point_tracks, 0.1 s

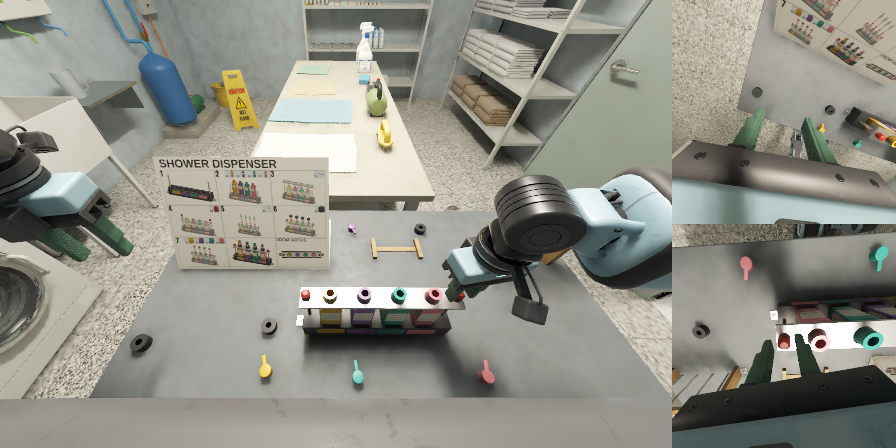R 234 127 417, 1 67 75, -99 13 -10, 30. L -357 39 341, 1 66 75, 99 -12 9, 52. Base. Head 0 48. Camera 1334, 0 -67 -74
0: (494.1, 255.5, 0.328)
1: (472.9, 289.2, 0.420)
2: (448.1, 293.6, 0.415)
10: (15.3, 186.7, 0.251)
11: (125.7, 245.4, 0.344)
12: (74.2, 251.5, 0.338)
base: (0.000, 0.000, 0.000)
head: (-0.001, 0.838)

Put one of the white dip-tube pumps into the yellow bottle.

0: (507.7, 239.5, 0.318)
1: (483.6, 278.4, 0.409)
2: (457.3, 281.1, 0.406)
10: (15.1, 186.8, 0.251)
11: (125.6, 245.6, 0.344)
12: (74.0, 251.7, 0.338)
